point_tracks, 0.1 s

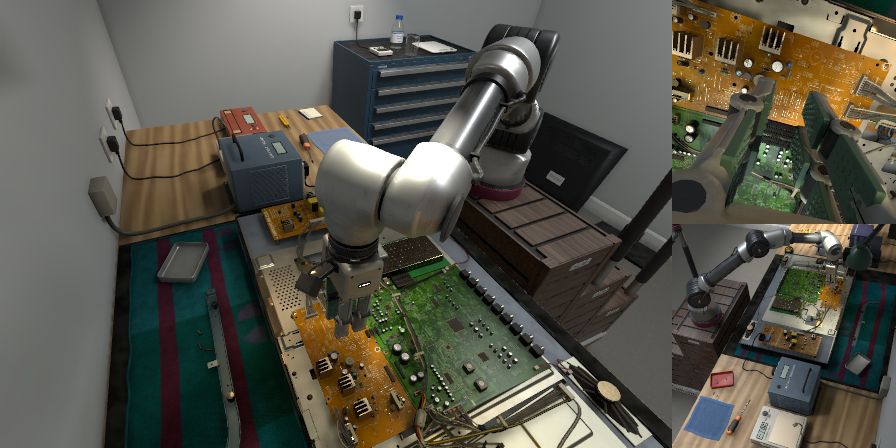R 15 143 538, -4 77 63, -40 -59 70, 24. Camera 1430, 3 -77 -64
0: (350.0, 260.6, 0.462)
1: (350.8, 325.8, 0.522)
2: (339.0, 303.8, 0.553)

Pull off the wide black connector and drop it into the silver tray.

0: (320.8, 240.8, 0.486)
1: (318.7, 303.0, 0.549)
2: (312.1, 289.1, 0.570)
